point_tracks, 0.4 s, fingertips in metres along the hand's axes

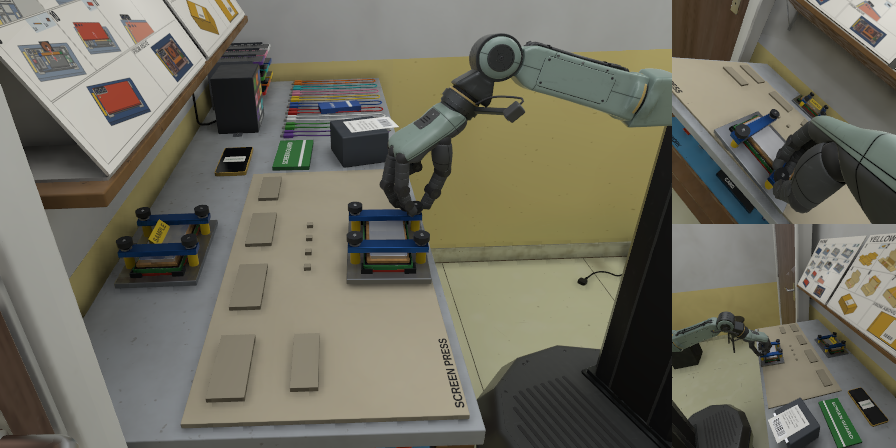R 138 -37 913, 2 87 49, -98 13 -18, 14, tips 16 39 148, 32 70 150, 9 75 150, -13 52 68. Base. Camera 504, -3 -86 -50
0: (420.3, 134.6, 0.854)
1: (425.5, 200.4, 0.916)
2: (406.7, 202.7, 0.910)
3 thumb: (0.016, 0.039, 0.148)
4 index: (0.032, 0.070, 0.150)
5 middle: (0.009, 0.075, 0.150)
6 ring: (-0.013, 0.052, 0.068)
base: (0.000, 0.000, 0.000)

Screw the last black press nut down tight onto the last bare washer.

0: (420.2, 134.5, 0.853)
1: (421.7, 201.5, 0.912)
2: (409.8, 200.8, 0.915)
3 thumb: (0.027, 0.073, 0.134)
4 index: (0.028, 0.054, 0.144)
5 middle: (0.007, 0.055, 0.140)
6 ring: (-0.013, 0.051, 0.068)
